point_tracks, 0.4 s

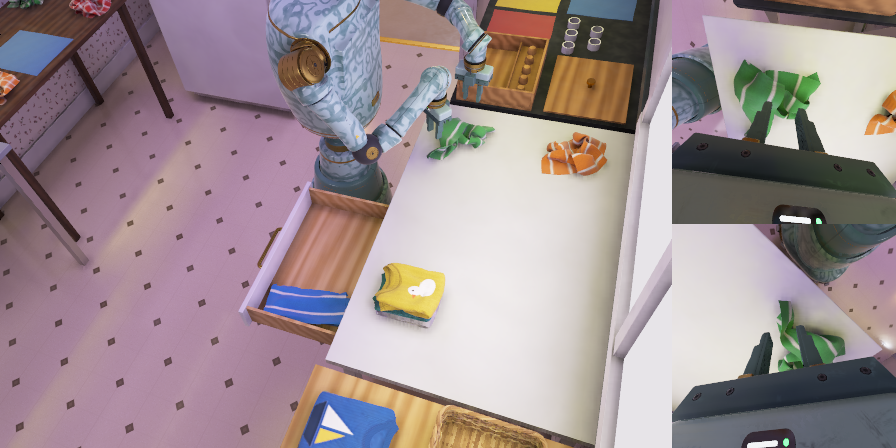R 320 -302 1903, 11 61 78, -50 -65 58, 34. L 452 -424 1948, 12 62 78, 87 32 -38, 34. Base. Camera 2279, -11 -61 -79
0: (434.2, 101.6, 1.809)
1: (438.5, 134.8, 1.887)
2: (428.6, 125.5, 1.918)
10: (473.5, 65.6, 1.855)
11: (478.8, 97.3, 1.938)
12: (463.4, 93.5, 1.958)
base: (0.000, 0.000, 0.000)

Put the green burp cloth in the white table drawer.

0: (433.1, 114.6, 1.806)
1: (436.6, 142.7, 1.899)
2: (427.4, 133.3, 1.921)
10: (473.5, 65.5, 1.855)
11: (478.8, 97.2, 1.938)
12: (463.4, 93.4, 1.959)
base: (0.000, 0.000, 0.001)
